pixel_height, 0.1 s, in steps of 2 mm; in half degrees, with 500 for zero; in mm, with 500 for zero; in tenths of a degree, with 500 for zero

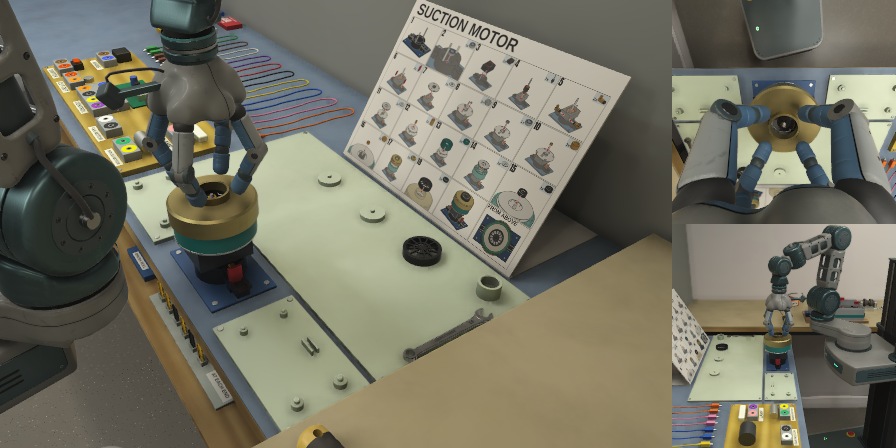R -157 397 655, 1 100 1, 21 -1 98, 56, tips 0 -38 158, 38 0 157, 0 38 158, -38 0 157. Base. Camera 1349, 1 58 81, 100 -1 0

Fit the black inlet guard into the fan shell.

R207171480499500500501t500500500i501500500m500501500r500500500 B500500500
